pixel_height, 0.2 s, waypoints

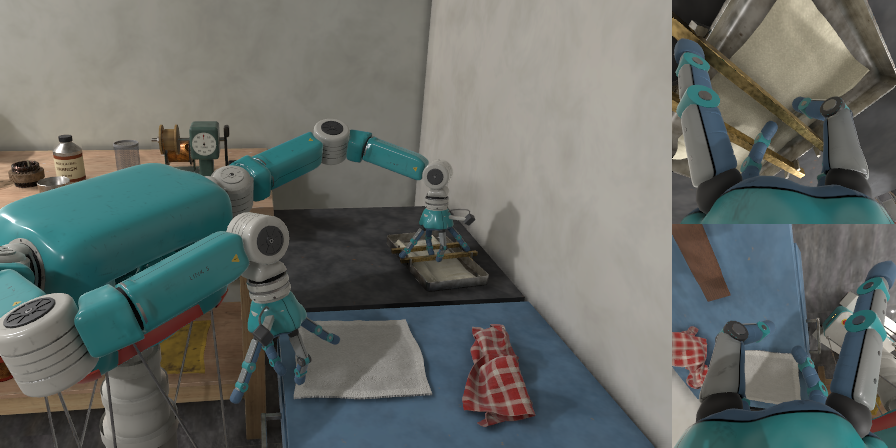R -54 542 714, 22 97 -12, -64 24 73, 31, tips 0 -22 123, 93 0 111, 0 22 123, -93 0 111. L 277 658 1372, 4 99 -13, 26 -14 -95, 28, tips 0 22 123, 91 0 113, 0 -20 122, -92 0 113. Base. Camera 698, 1 39 92, 100 -3 0

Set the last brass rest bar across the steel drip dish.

R289371156500500500501t500500500i503500497m500500500r497500497 L434254040500500500501t500500500i505500495m500499500r495500495 B500500500
